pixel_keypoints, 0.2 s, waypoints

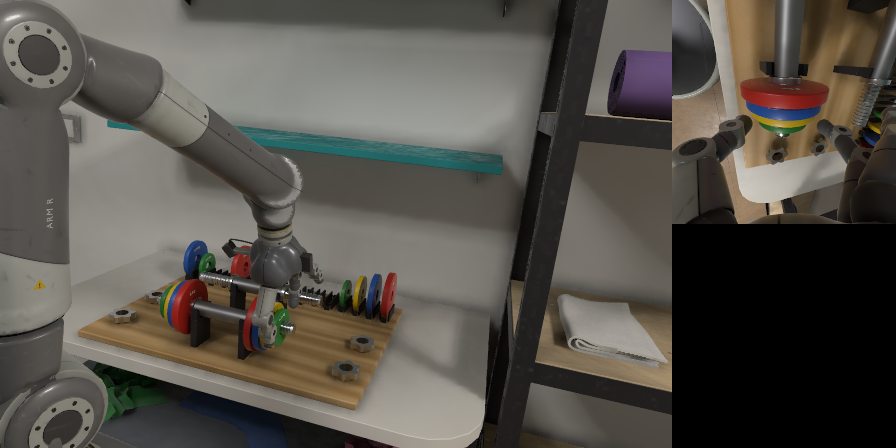R -103 176 947, 0 87 49, 32 -47 82, 89, tips 0 -56 176, 30 123 158, 0 57 178, -30 123 158. Base. Camera 522, 9 -97 -24

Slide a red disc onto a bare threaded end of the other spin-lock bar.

R458549505450656510472597510t500496500i500501499m500502500r500501499 B500500500
